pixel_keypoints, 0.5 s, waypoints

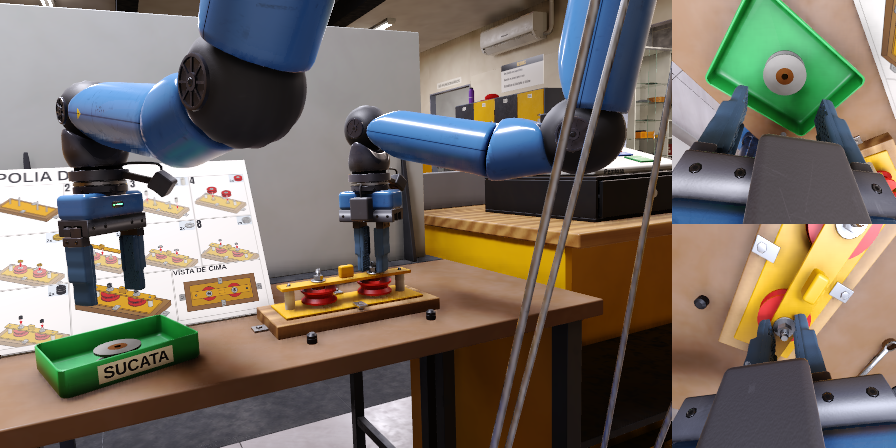R 62 67 829, 5 99 11, -88 -1 47, 22. L -290 82 639, 5 99 11, 37 -12 92, 70. Base. Camera 245, -5 -99 -12

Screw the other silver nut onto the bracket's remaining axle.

R533451500541558514530559485 B500500500
